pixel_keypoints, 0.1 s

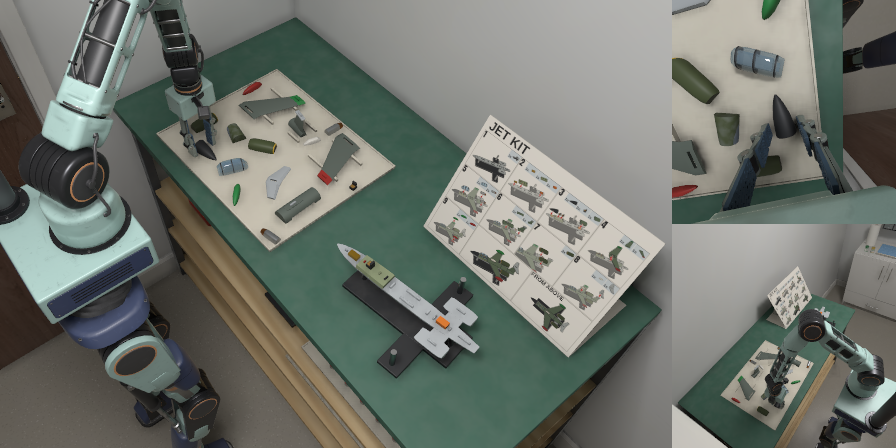R -336 -203 1621, 0 60 80, -70 57 -43, 45. Base. Camera 1203, 0 -60 -80

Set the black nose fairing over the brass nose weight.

R357324500373370498357386501 B500500500
